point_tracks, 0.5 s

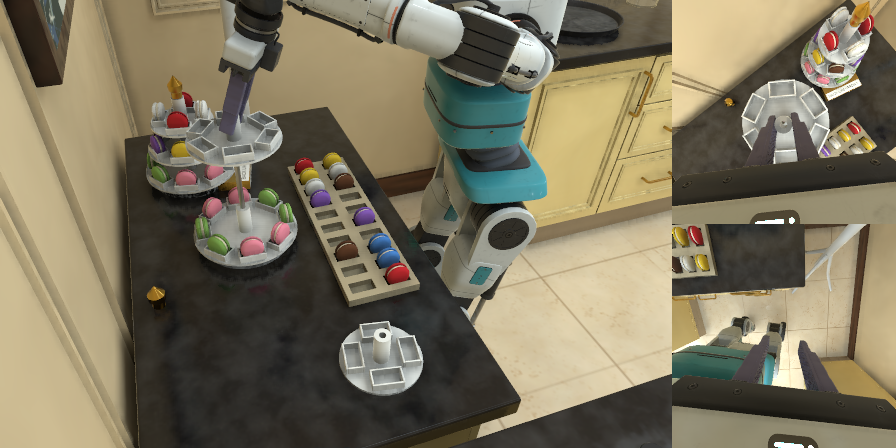R 101 -492 1303, 0 77 64, -10 -63 77, 50. L -176 -173 910, -33 68 66, 20 -63 75, 25. Base. Camera 707, -1 -77 -64
0: (379.3, -34.9, 1.226)
1: (379.3, 23.8, 1.276)
2: (374.7, 13.7, 1.329)
10: (246.4, 57.3, 0.831)
11: (234.9, 113.5, 0.927)
12: (225.6, 126.6, 0.893)
base: (0.000, 0.000, 0.000)

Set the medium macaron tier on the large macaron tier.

0: (379.2, -34.8, 1.227)
1: (379.3, 23.9, 1.276)
2: (374.6, 13.8, 1.330)
10: (245.9, 60.6, 0.830)
11: (231.6, 120.8, 0.915)
12: (227.6, 126.6, 0.900)
